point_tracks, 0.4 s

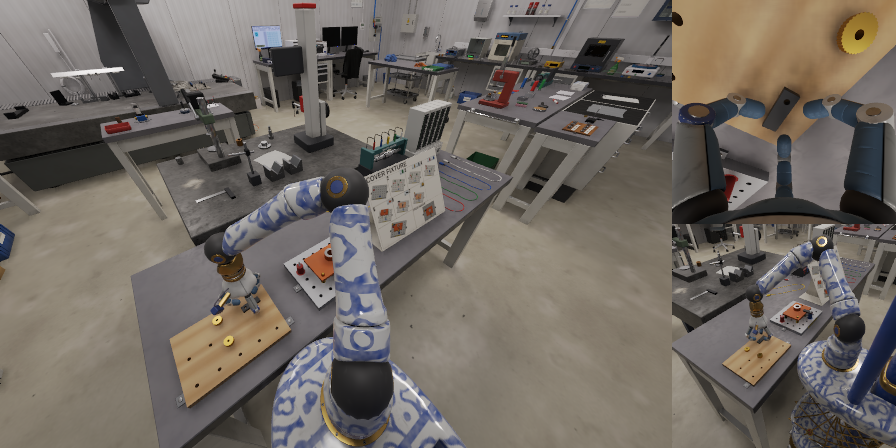R -273 243 702, 0 74 67, -68 -49 54, 46, tips 0 -31 133, 27 16 132, -26 16 132. Base. Camera 686, 0 -73 -68
0: (236.9, 278.7, 0.622)
1: (253.2, 308.0, 0.684)
2: (243.2, 293.7, 0.720)
3: (0.000, -0.031, 0.133)
4: (0.027, 0.016, 0.132)
5: (-0.026, 0.016, 0.132)
base: (0.000, 0.000, 0.000)

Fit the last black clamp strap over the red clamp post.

0: (238.6, 281.8, 0.632)
1: (254.5, 310.3, 0.695)
2: (244.6, 296.1, 0.730)
3: (0.000, -0.032, 0.133)
